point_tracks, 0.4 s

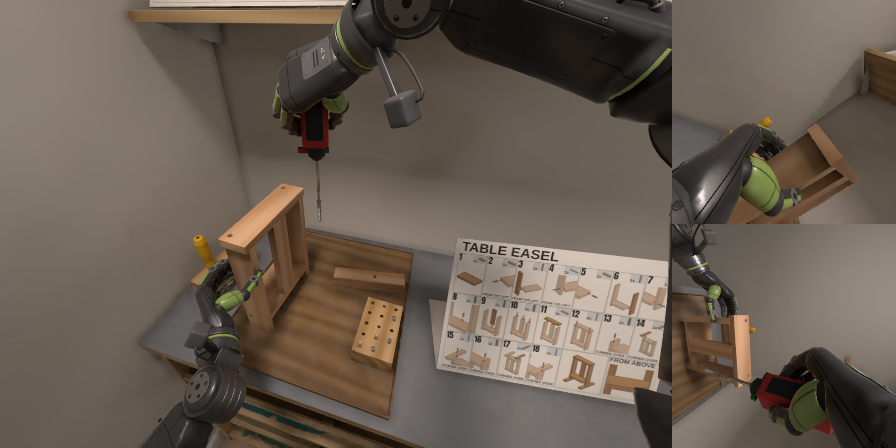R -33 -154 422, 0 14 99, -99 11 -1, 36, tips 15 21 124, 21 72 125, 4 71 125, -13 70 122, -27 69 109. L -189 92 550, 40 -57 72, 92 26 -31, 53, tips 14 -12 124, 21 -80 125, 4 -81 125, -13 -81 122, -27 -76 109. Base. Head -13 38. Camera 636, 0 -79 -61
0: (304.8, 70.4, 0.303)
1: (331.4, 122.3, 0.423)
2: (295.7, 125.9, 0.422)
3: (0.015, 0.021, 0.124)
4: (0.021, 0.072, 0.125)
5: (0.004, 0.071, 0.125)
6: (-0.013, 0.070, 0.122)
7: (-0.027, 0.069, 0.109)
10: (196.2, 316.9, 0.463)
11: (256.6, 274.1, 0.538)
12: (227.3, 263.0, 0.561)
13: (0.014, -0.012, 0.124)
14: (0.021, -0.080, 0.125)
15: (0.004, -0.081, 0.125)
16: (-0.013, -0.081, 0.122)
17: (-0.027, -0.076, 0.109)
base: (0.000, 0.000, 0.000)
head: (-0.222, 0.659)

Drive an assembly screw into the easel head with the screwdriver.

0: (235.1, 1.8, 0.294)
1: (286.6, 75.4, 0.409)
2: (260.6, 77.5, 0.414)
3: (0.016, 0.061, 0.109)
4: (0.020, 0.049, 0.118)
5: (0.004, 0.060, 0.121)
6: (-0.012, 0.066, 0.121)
7: (-0.027, 0.067, 0.109)
10: (195.9, 317.3, 0.464)
11: (253.3, 273.4, 0.541)
12: (229.9, 264.5, 0.560)
13: (0.017, -0.065, 0.104)
14: (0.020, -0.049, 0.117)
15: (0.004, -0.063, 0.121)
16: (-0.012, -0.073, 0.121)
